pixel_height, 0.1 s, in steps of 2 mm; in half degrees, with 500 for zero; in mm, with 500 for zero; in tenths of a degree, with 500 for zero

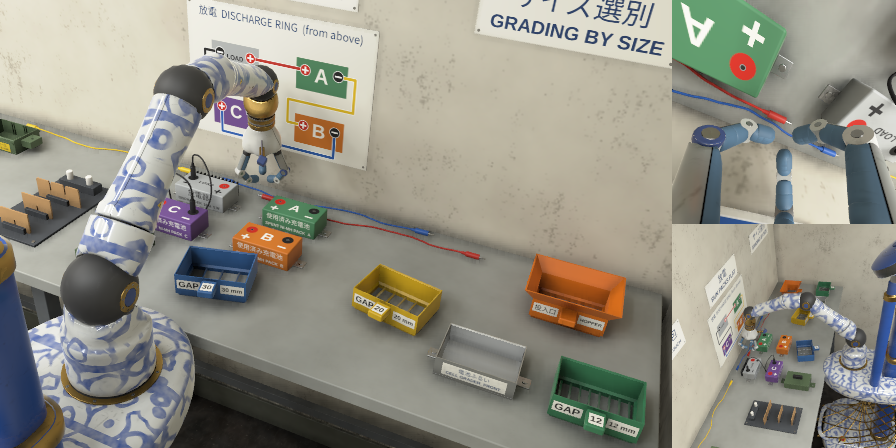R -123 775 1388, 1 99 15, -91 -5 41, 22, tips 0 -20 133, 16 9 133, -16 10 133. Base. Camera 1690, 3 54 84, 100 -6 0

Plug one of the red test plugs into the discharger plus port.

R267179453509467493501t500500500i501500500m500500500 B500500500
